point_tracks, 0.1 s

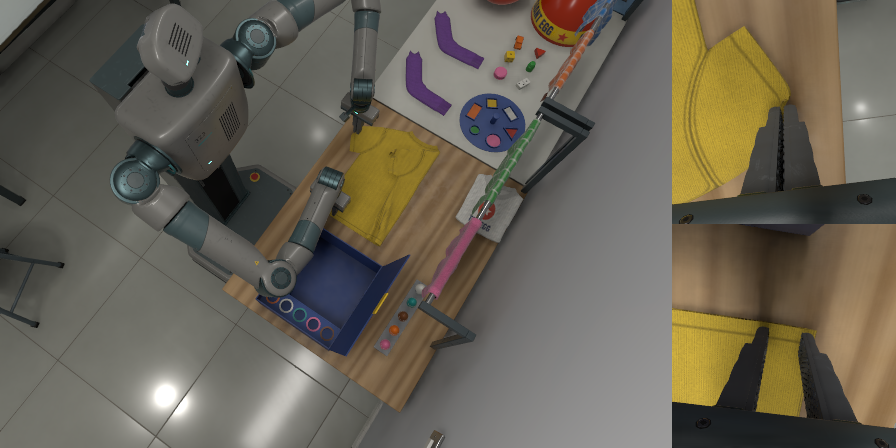R -22 -53 1661, -2 30 96, -83 -53 15, 30. L 80 -350 1758, -1 30 95, -84 -53 15, 2. Base. Camera 1586, 1 -30 -95
0: (329.2, 195.9, 1.546)
1: (334.8, 211.7, 1.657)
2: (322.9, 204.1, 1.664)
10: (358.6, 111.4, 1.644)
11: (354.0, 126.9, 1.760)
12: (359.1, 129.9, 1.756)
base: (0.000, 0.000, 0.000)

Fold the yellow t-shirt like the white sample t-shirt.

0: (329.1, 196.3, 1.551)
1: (334.8, 212.0, 1.662)
2: (322.9, 204.5, 1.669)
10: (358.7, 111.9, 1.647)
11: (353.8, 127.1, 1.763)
12: (359.6, 130.5, 1.759)
